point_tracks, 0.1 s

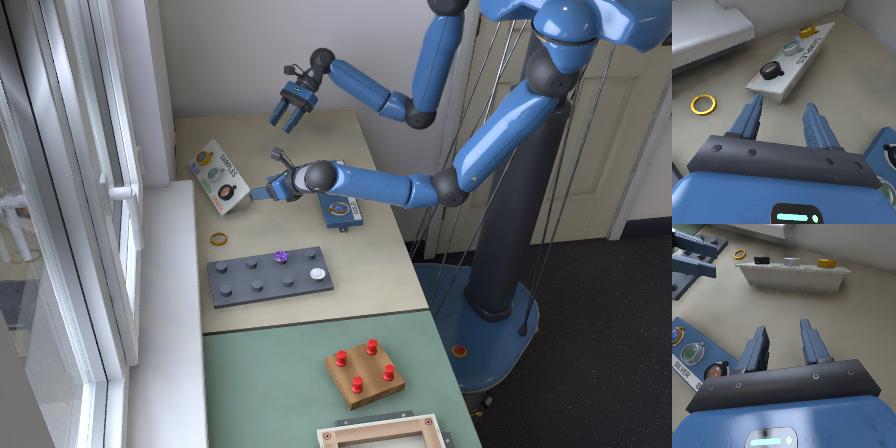R -159 -286 2030, -54 84 -8, -76 -45 47, 45. L -188 -94 1843, -69 8 72, 59 -51 62, 57. Base. Camera 1238, 4 -75 -65
0: (302.5, 89.3, 2.040)
1: (288.1, 127.9, 2.015)
2: (271.6, 119.2, 2.045)
10: (292.6, 181.0, 1.756)
11: (272.7, 179.8, 1.867)
12: (253.2, 194.1, 1.819)
base: (0.000, 0.000, 0.000)

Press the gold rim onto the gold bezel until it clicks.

0: (302.5, 89.3, 2.040)
1: (288.0, 127.9, 2.015)
2: (271.6, 119.3, 2.045)
10: (284.9, 184.5, 1.742)
11: (259.6, 184.8, 1.844)
12: (243.3, 201.1, 1.792)
